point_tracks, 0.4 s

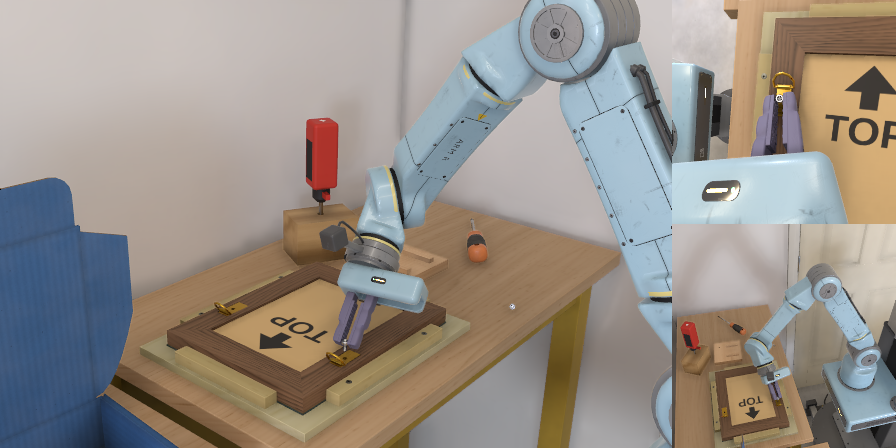R 12 134 1015, -33 87 -36, -90 -18 39, 7. Camera 543, 2 -93 -37
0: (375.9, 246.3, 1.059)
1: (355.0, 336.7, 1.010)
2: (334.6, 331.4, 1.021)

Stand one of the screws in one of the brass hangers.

0: (376.2, 250.6, 1.063)
1: (352.6, 340.2, 1.015)
2: (337.7, 336.3, 1.023)
